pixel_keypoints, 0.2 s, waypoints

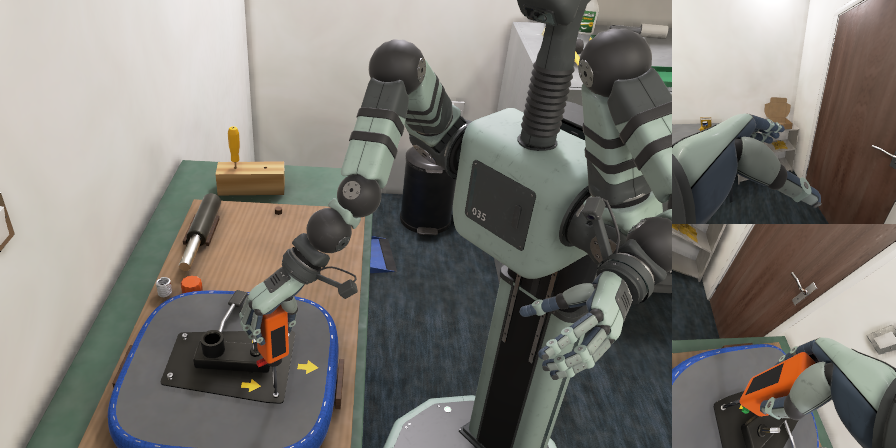R -107 180 1040, -9 83 55, -90 17 -41, 36, tips 7 7 104, 18 55 105, 4 57 105, -10 59 103. L 234 125 737, -89 41 21, 4 -38 93, 81, tips 13 10 103, 18 -89 104, 3 -89 105, -11 -90 102. Base. Camera 992, 2 -82 -58

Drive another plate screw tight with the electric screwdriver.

R436576501445657498421666504t510531494i499482493m500486494r500491499 L802597501690626501712694501 B500500500
